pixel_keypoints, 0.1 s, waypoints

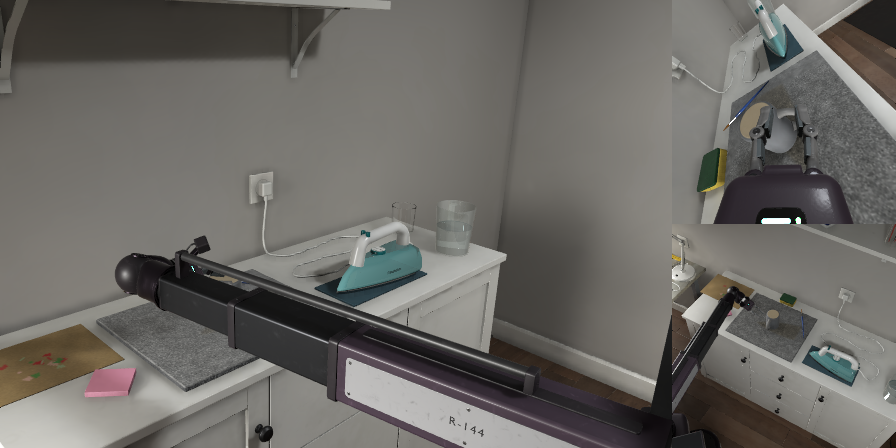R -234 114 1260, 70 11 70, 48 66 -58, 24. Camera 660, 3 -95 -32

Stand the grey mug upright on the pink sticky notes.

R337597508384588508392611508
